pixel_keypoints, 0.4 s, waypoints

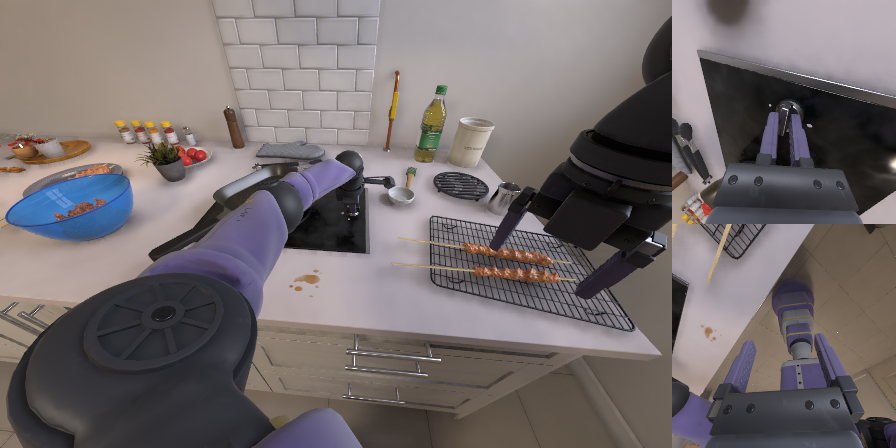R 212 37 232, 0 76 65, 64 50 -58, 68. L 50 -52 657, 12 44 89, -7 90 -43, 13. Camera 421, 0 -76 -66

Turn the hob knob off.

R805382500657519500757595501 L513434502516476504516466498
